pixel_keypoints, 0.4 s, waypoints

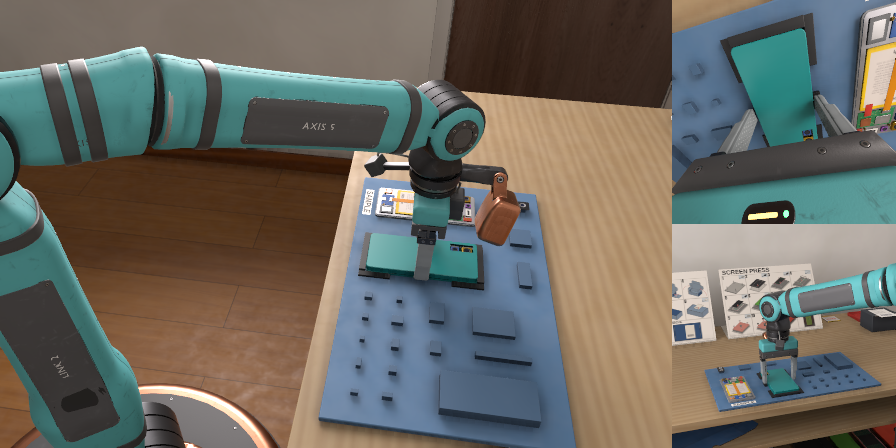R 131 41 954, -3 77 64, 15 -63 77, 81. Camera 666, 2 -77 -64

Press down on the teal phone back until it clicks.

R595436496584568496587502496
